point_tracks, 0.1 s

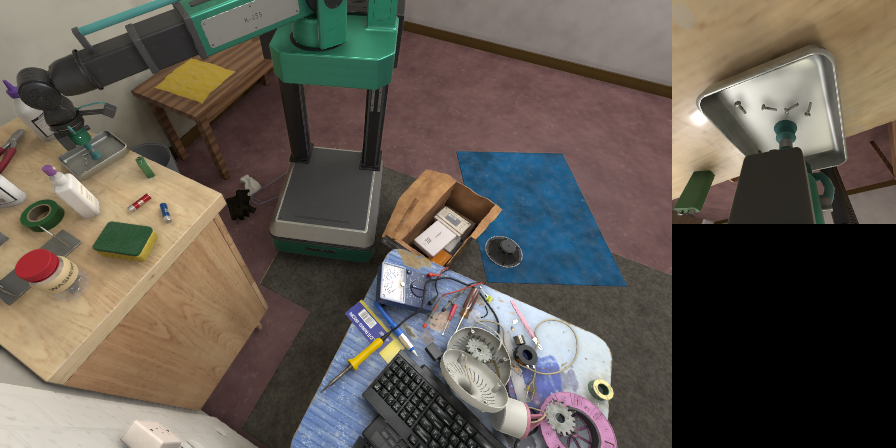R -619 -175 838, 0 55 84, -70 -60 39, 0. Camera 1426, 0 -55 -84
0: (63.1, 117.0, 0.738)
1: (97.2, 157.2, 0.834)
2: (94.1, 153.2, 0.842)

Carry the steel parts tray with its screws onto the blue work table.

0: (65.6, 119.5, 0.744)
1: (99.1, 159.1, 0.840)
2: (95.9, 155.1, 0.848)
